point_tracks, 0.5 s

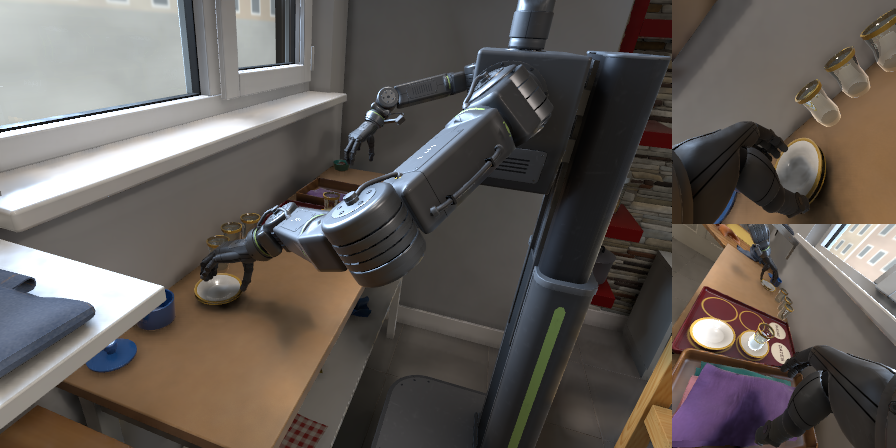R 78 -203 1283, -5 90 43, -82 21 -54, 70, tips 13 -2 105, 20 80 106, 6 81 105, -8 34 55, -18 33 50. L -219 112 829, -29 84 45, 92 38 -11, 57, tips 12 -5 105, 18 -74 106, 3 -74 105, -11 -75 102, -23 -76 91. Base. Camera 514, 5 -90 -43
0: (362.9, 120.2, 1.232)
1: (370.8, 156.9, 1.308)
2: (348.5, 160.4, 1.259)
3: (0.013, -0.002, 0.105)
4: (0.020, 0.080, 0.106)
5: (0.006, 0.081, 0.105)
6: (-0.008, 0.034, 0.055)
7: (-0.018, 0.033, 0.050)
10: (238.4, 228.8, 0.775)
11: (244.2, 285.6, 0.825)
12: (210.6, 270.8, 0.833)
13: (0.012, -0.005, 0.105)
14: (0.018, -0.074, 0.106)
15: (0.003, -0.074, 0.105)
16: (-0.011, -0.075, 0.102)
17: (-0.023, -0.076, 0.091)
base: (0.000, 0.000, 0.000)

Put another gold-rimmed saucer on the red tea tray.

0: (362.9, 120.2, 1.232)
1: (370.7, 156.9, 1.308)
2: (348.5, 160.4, 1.259)
5: (0.006, 0.080, 0.105)
10: (219.2, 225.6, 0.778)
11: (240.9, 285.9, 0.814)
12: (201.3, 270.3, 0.848)
13: (0.013, 0.008, 0.104)
14: (0.018, -0.086, 0.105)
15: (0.003, -0.086, 0.105)
16: (-0.011, -0.087, 0.102)
17: (-0.023, -0.086, 0.087)
